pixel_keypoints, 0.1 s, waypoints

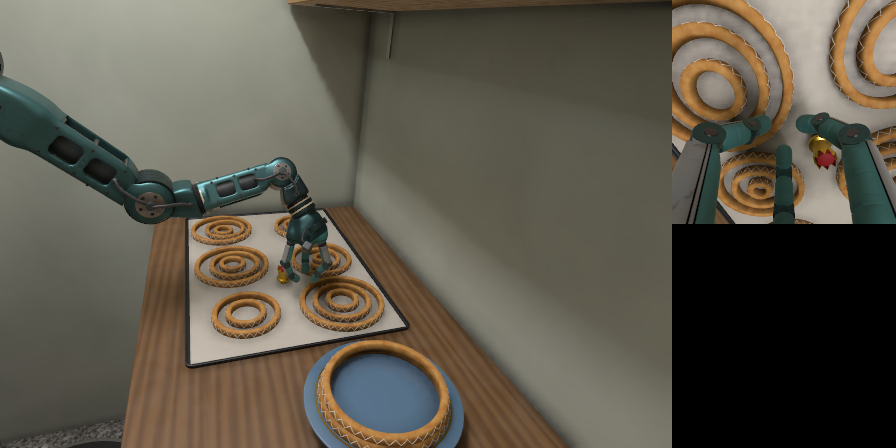R -72 117 954, -6 90 43, -90 -24 37, 32, tips 0 -24 152, 20 12 152, -21 12 153. Base. Camera 583, 7 -90 -43

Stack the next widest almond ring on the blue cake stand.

R469508516478580515457570517t500499500i500500500m500500500 B500500500
